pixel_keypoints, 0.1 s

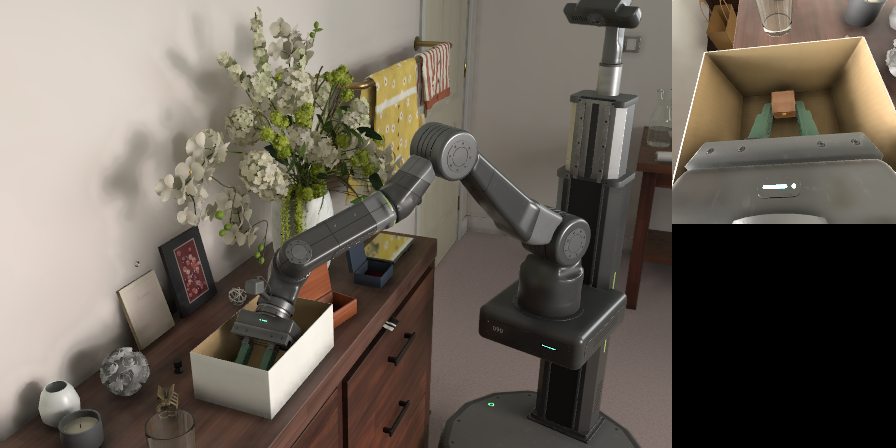R -155 275 1224, -31 86 -41, -91 -14 39, 33. Camera 731, -2 -93 -37

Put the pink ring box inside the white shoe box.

R435640500428740497394726503
